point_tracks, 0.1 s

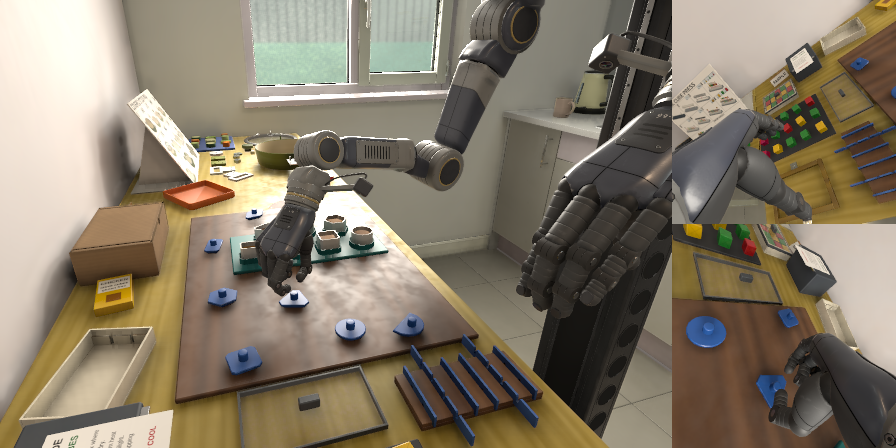R -72 110 684, 1 91 41, -51 36 -78, 12, tips 17 28 106, 18 66 107, 6 43 74, -10 40 66, -21 39 60. L 213 40 346, 1 91 41, 92 -17 36, 96, tips 15 12 123, 21 -106 124, 4 -106 125, -13 -107 122, -28 -104 102. Base. Camera 1278, -1 -91 -41
0: (288.4, 223.1, 0.635)
1: (297.7, 283.4, 0.697)
2: (286.6, 292.5, 0.672)
3: (0.017, 0.028, 0.106)
4: (0.018, 0.066, 0.107)
5: (0.006, 0.043, 0.074)
6: (-0.010, 0.040, 0.066)
7: (-0.021, 0.039, 0.060)
10: (623.8, 128.5, 0.297)
11: (628.2, 256.5, 0.367)
12: (533.5, 285.3, 0.325)
13: (0.015, 0.012, 0.123)
14: (0.021, -0.106, 0.124)
15: (0.004, -0.106, 0.125)
16: (-0.013, -0.107, 0.122)
17: (-0.028, -0.104, 0.102)
base: (0.000, 0.000, 0.000)

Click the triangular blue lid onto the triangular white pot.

0: (288.3, 224.7, 0.636)
1: (297.6, 284.7, 0.698)
2: (286.4, 293.9, 0.673)
4: (0.017, 0.067, 0.108)
5: (0.006, 0.043, 0.075)
10: (623.8, 128.7, 0.297)
11: (628.2, 256.6, 0.367)
12: (533.6, 285.5, 0.325)
